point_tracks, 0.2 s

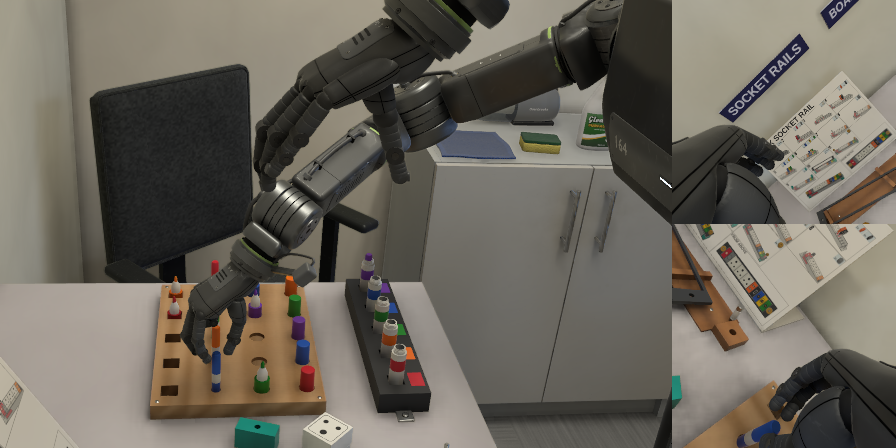R -155 164 1088, -7 90 44, -89 14 -43, 18, tips 13 24 105, 20 55 106, 5 55 105, -8 34 55, -18 33 50. L -1 -40 621, -7 90 44, 99 1 15, 81, tips 13 10 103, 18 -89 104, 3 -90 105, -11 -90 102, -24 -88 86. Base. Camera 720, 7 -90 -43
0: (216.6, 268.5, 1.036)
1: (229.8, 345.8, 1.097)
2: (201.7, 351.7, 1.080)
3: (0.013, 0.024, 0.105)
4: (0.020, 0.055, 0.106)
5: (0.005, 0.055, 0.105)
6: (-0.008, 0.034, 0.055)
7: (-0.018, 0.033, 0.050)
10: (346.3, 5.9, 0.568)
11: (399.8, 170.2, 0.628)
12: (266.0, 167.9, 0.613)
13: (0.013, 0.010, 0.103)
14: (0.018, -0.089, 0.104)
15: (0.003, -0.090, 0.105)
16: (-0.011, -0.090, 0.102)
17: (-0.024, -0.088, 0.086)
base: (0.000, 0.000, 0.000)

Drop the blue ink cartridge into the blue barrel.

0: (216.7, 272.0, 1.039)
1: (229.6, 349.0, 1.100)
2: (201.4, 355.0, 1.083)
4: (0.020, 0.056, 0.106)
5: (0.005, 0.056, 0.105)
7: (-0.018, 0.033, 0.049)
10: (346.9, 5.2, 0.569)
11: (400.4, 169.3, 0.629)
12: (266.6, 167.1, 0.614)
